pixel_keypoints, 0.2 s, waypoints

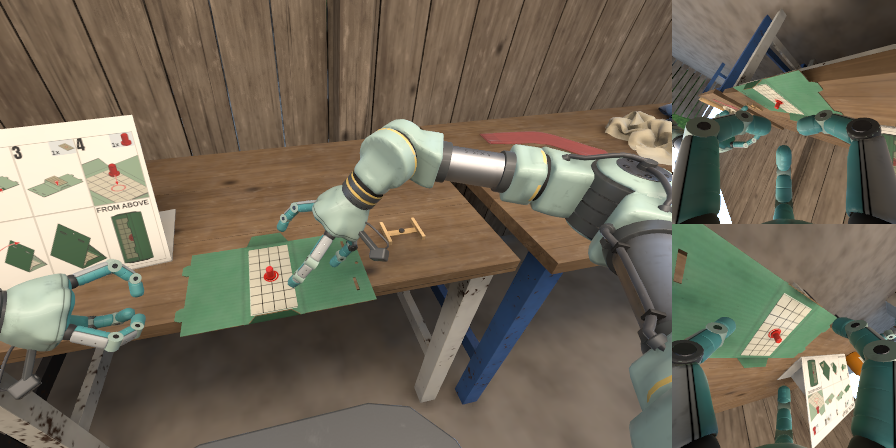R -54 54 577, -57 64 51, -78 -23 -58, 119, tips 0 -68 147, 58 34 146, -59 34 146. L -296 127 492, 63 15 76, -72 48 50, 32, tips 0 24 133, 21 -12 132, -21 -12 132. Base. Camera 513, 0 -77 -64

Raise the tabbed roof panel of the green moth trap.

R508477499500554503433532496t500500500i500500500m499500500 L199631500300630493310617507t500477505i497499513m502501513 B500500500
